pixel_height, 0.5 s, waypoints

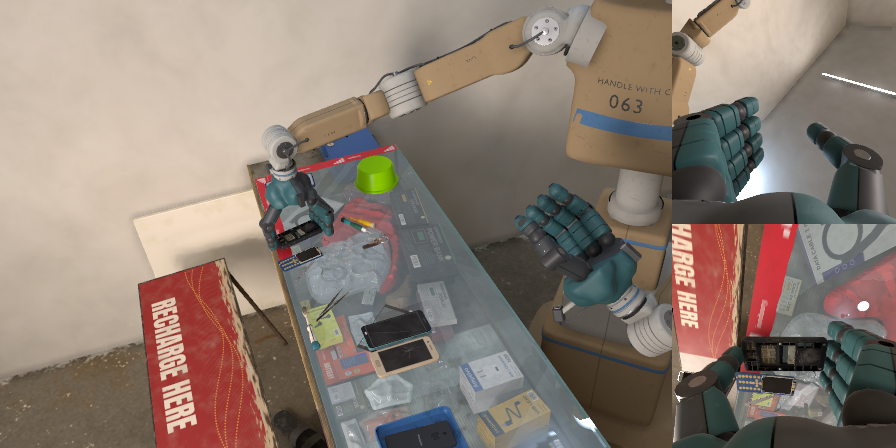R -228 1005 1295, -1 100 0, 86 0 50, 118, tips 0 -72 181, 43 72 184, 14 72 184, -14 72 184, -43 71 184. L 263 688 850, -65 -56 51, -42 -30 -86, 67, tips 0 48 180, 43 -45 183, 14 -45 183, -14 -45 183, -43 -45 183. Camera 1037, -8 61 79, 99 12 0

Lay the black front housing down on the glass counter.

R297232023500501500485t500518501i500492501m500492501r500492501l500492501 L538219349500500500502t500501500i500499500m500499500r500499500l500499500
